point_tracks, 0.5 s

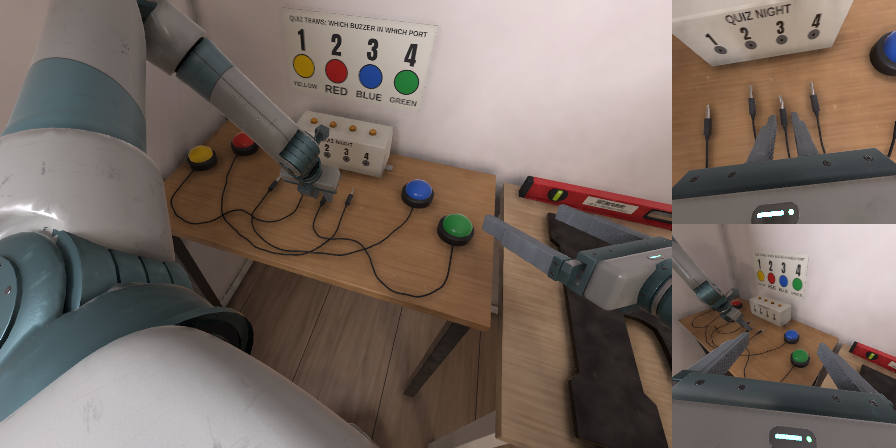R 290 -7 474, -29 -42 86, 96 -12 26, 128. L -35 -78 857, 15 23 96, 95 25 -21, 28. Base. Camera 640, 0 -64 -77
0: (613.8, 260.2, 0.370)
1: (488.4, 224.7, 0.454)
2: (567.5, 212.9, 0.493)
10: (312.0, 177.9, 0.742)
11: (330.2, 196.2, 0.852)
12: (313.6, 192.1, 0.862)
base: (0.000, 0.000, 0.000)

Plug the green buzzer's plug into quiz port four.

0: (613.9, 260.1, 0.370)
1: (488.4, 224.8, 0.454)
2: (567.5, 212.9, 0.493)
10: (313.5, 180.2, 0.756)
11: (331.3, 197.8, 0.867)
12: (314.9, 193.8, 0.877)
